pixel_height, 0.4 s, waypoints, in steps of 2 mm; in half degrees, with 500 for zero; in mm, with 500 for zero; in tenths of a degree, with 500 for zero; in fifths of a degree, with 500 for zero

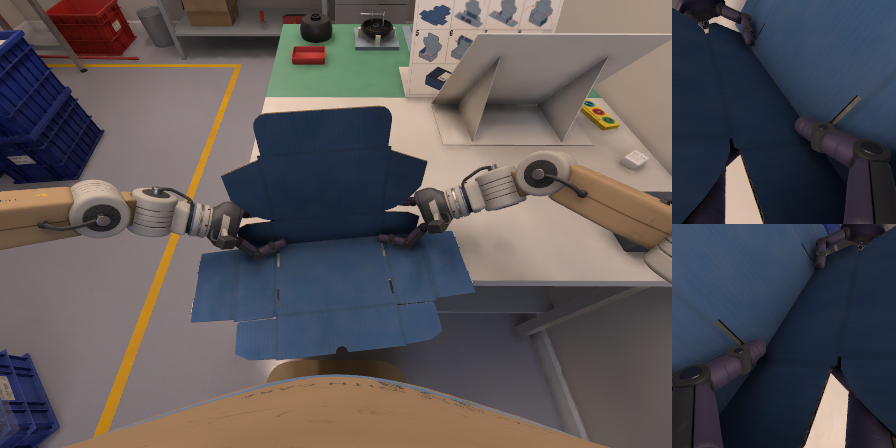R 90 503 326, -85 53 -1, -44 -70 57, 33, tips 0 -25 144, 0 25 145. L -109 505 308, 84 52 13, -33 70 -63, 15, tips 0 18 142, 0 -13 141. Base. Head 0 56. Camera 1337, 0 83 55, 100 0 0

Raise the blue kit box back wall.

R378237414559475490505t500499503i500501501 L284243415557526519531t500511505i500484507 B500500500 E501500
